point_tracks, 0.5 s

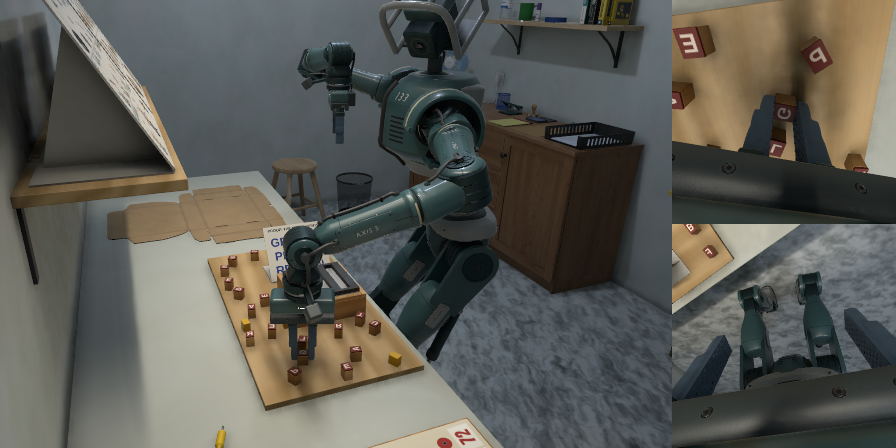R 5 -248 1471, -1 92 38, -7 -38 92, 110. L -60 232 974, -2 92 38, -100 0 -4, 20. Base. Camera 628, 1 -92 -39
0: (337.4, 88.2, 1.424)
1: (338.7, 138.4, 1.411)
2: (335.2, 127.5, 1.530)
10: (301.6, 293.1, 0.928)
11: (291.0, 350.7, 0.974)
12: (312.9, 350.6, 0.975)
base: (0.000, 0.000, 0.000)

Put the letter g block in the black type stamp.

0: (337.4, 88.2, 1.424)
1: (338.7, 138.5, 1.411)
2: (335.2, 127.6, 1.530)
10: (301.4, 277.7, 0.929)
11: (293.1, 336.1, 0.974)
12: (310.3, 335.9, 0.975)
